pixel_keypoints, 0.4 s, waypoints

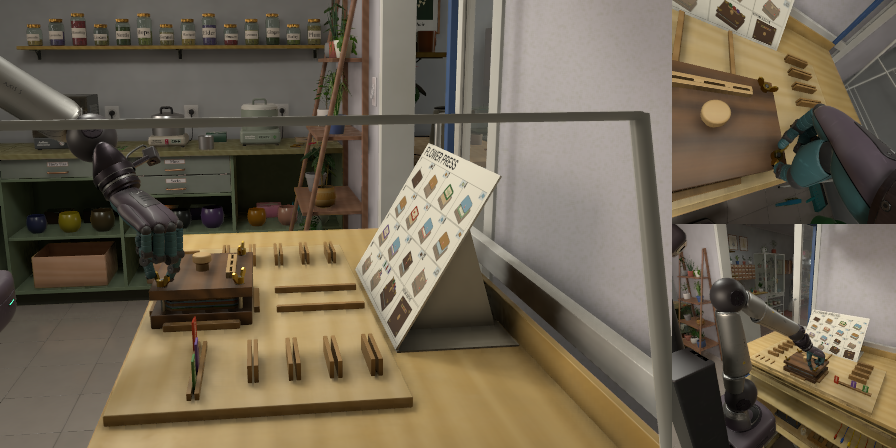R -277 75 1108, 0 97 22, 88 11 -46, 9, tips 10 30 124, 16 63 126, 6 44 74, -10 40 66, -21 39 60. Base. Camera 427, -1 -97 -23

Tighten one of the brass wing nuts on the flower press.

R321458499322566500330572496t511503500i499500500m500500499r500500500l500500499 B500500500
